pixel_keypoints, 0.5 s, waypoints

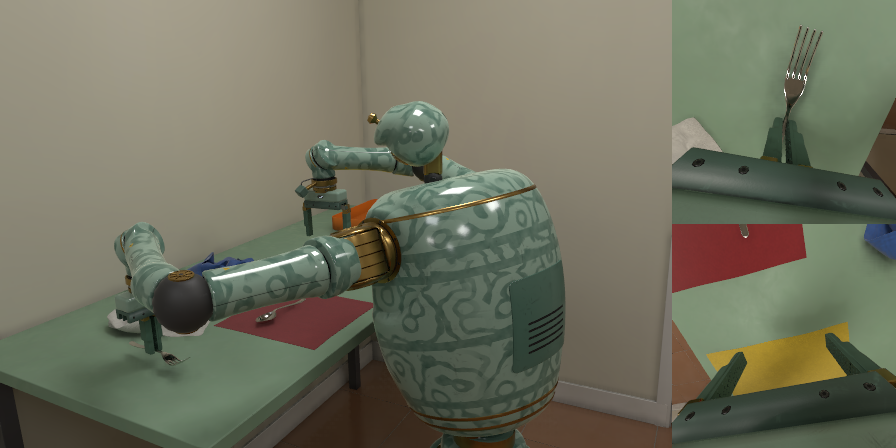R -22 25 1635, 6 97 25, -85 -8 52, 110. L -365 244 1195, 5 97 24, -64 22 -74, 7. Base. Camera 548, -5 -97 -24

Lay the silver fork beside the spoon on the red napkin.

R488448500 L319576506322662510331657503 B500500500
